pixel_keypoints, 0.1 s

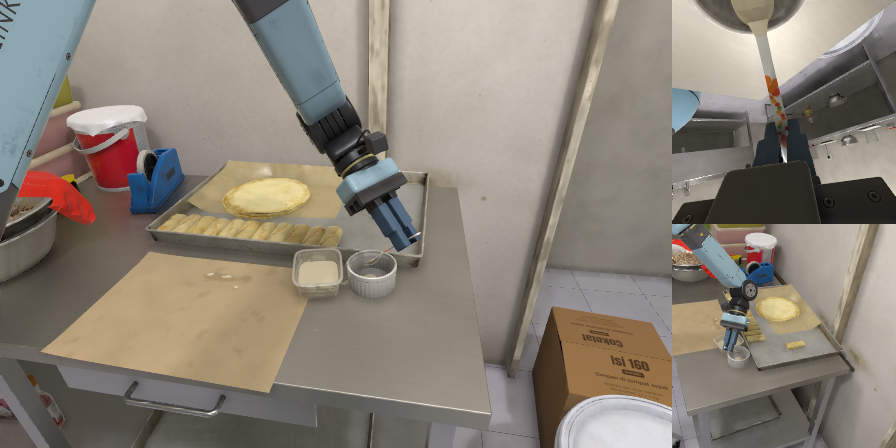R 106 23 614, 52 84 -13, 77 -40 49, 11. Camera 471, -4 -86 -50

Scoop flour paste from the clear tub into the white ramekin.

R510413470544521484557510480
